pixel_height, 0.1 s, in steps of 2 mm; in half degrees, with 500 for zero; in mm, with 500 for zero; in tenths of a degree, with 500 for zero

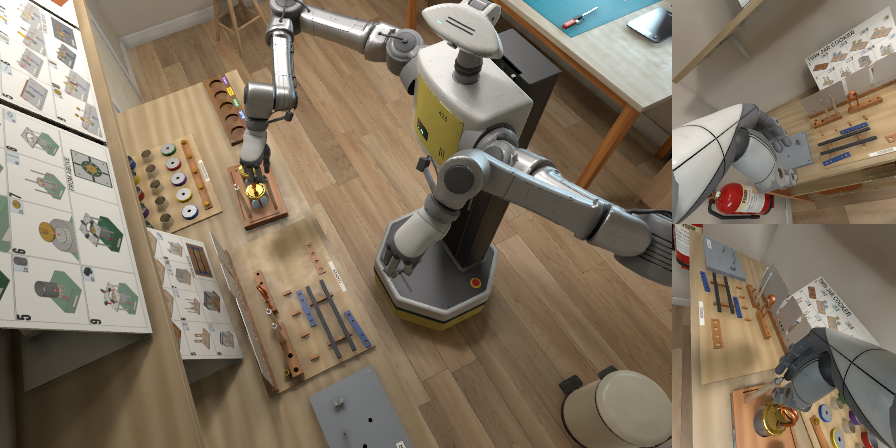R -301 1006 795, 0 100 2, -35 1 -94, 20, tips 16 33 134, 26 69 135, 7 69 135, -11 43 71. L 74 806 396, 0 100 0, 77 0 64, 35, tips 14 -25 134, 26 -77 136, 7 -77 135, -11 -43 71. Base. Camera 2061, -7 85 52, 100 8 0

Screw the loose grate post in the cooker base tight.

R263175523499451499500t500500500i500500500m500500500r499500500 L404259627500500500499t499500500i500501500r500500500 B500500500
